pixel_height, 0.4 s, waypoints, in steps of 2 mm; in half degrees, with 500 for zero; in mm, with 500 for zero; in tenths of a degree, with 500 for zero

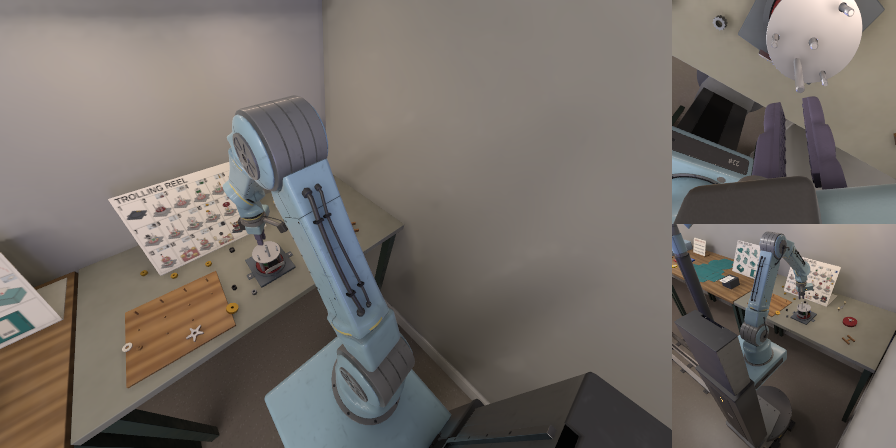R -238 531 469, -2 100 0, 4 1 100, 14. Base. Camera 1512, 0 70 71, 100 0 0

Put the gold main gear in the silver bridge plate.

R242255493499480516531 B500500500
